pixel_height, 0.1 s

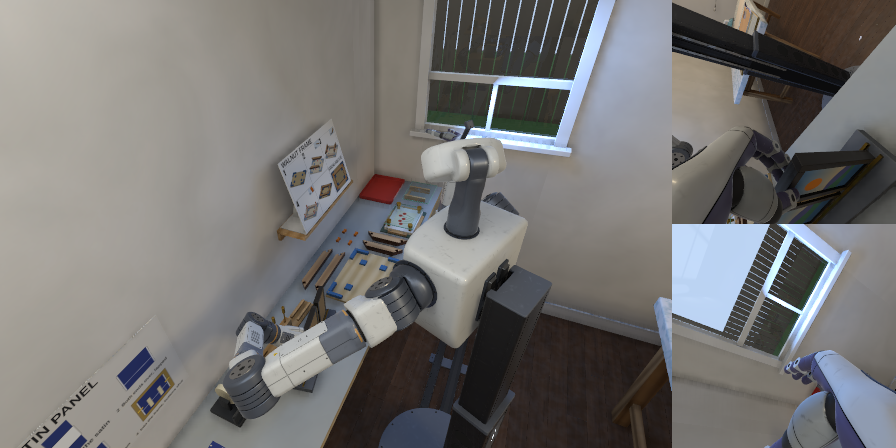R 349 608 1327, -53 -5 85, 80 31 51, 96, tips 15 -12 123, 21 106 124, 4 106 125, -13 107 122, -28 104 102. L -188 1076 748, 9 86 50, -96 -6 28, 12, tips 16 -34 124, 23 -61 125, 6 -61 125, -10 -43 56, -22 -42 51. Base. Camera 1245, -4 61 79, 100 6 0

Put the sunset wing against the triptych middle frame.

R439131637 L298346168500500500488t500496499i500502499m500502499r500500500l501501501 B500500500
